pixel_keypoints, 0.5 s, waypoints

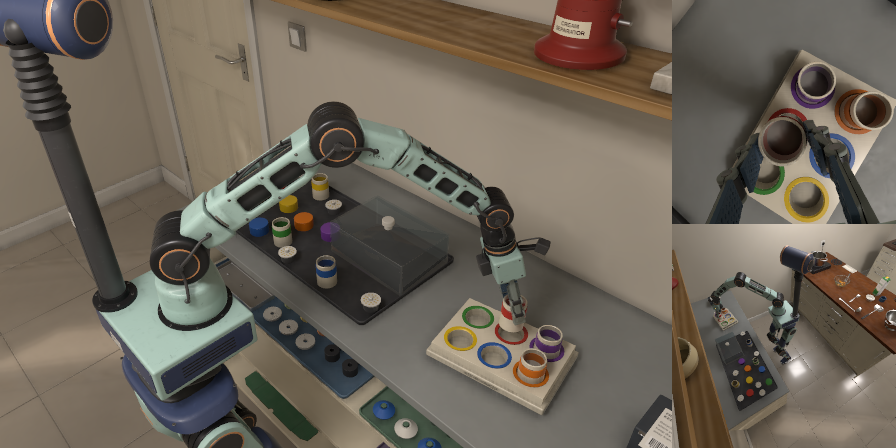R 391 181 1313, 31 75 58, 11 58 -80, 53. Base. Camera 1865, -5 -81 -59

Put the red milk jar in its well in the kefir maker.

R667568503671609500680640506 B500500500
